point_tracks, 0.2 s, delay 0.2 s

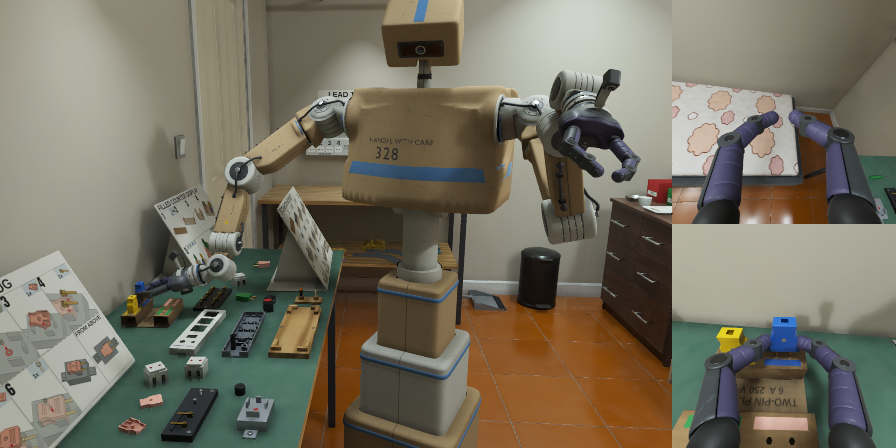R -539 189 1428, -95 29 10, 2 -24 97, 25, tips 0 -21 145, 0 20 146. L 360 -70 679, -18 64 -75, -97 -23 3, 11, tips 0 14 146, 0 -14 146. Base. Camera 587, 0 -97 -24
0: (182.0, 278.7, 1.416)
1: (139.3, 293.7, 1.406)
2: (145.5, 287.8, 1.449)
3: (0.000, -0.021, 0.145)
4: (0.000, 0.020, 0.146)
10: (588.0, 125.7, 0.769)
11: (594.0, 167.5, 0.680)
12: (617.1, 172.8, 0.679)
13: (0.000, 0.014, 0.146)
14: (0.000, -0.014, 0.146)
base: (0.000, 0.000, 0.000)

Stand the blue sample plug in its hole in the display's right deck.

0: (182.1, 279.9, 1.417)
1: (140.4, 293.9, 1.414)
2: (144.5, 289.9, 1.443)
3: (0.000, -0.001, 0.137)
4: (0.000, -0.010, 0.133)
10: (588.0, 125.7, 0.769)
11: (594.0, 167.5, 0.680)
12: (617.1, 172.9, 0.679)
13: (0.000, 0.013, 0.146)
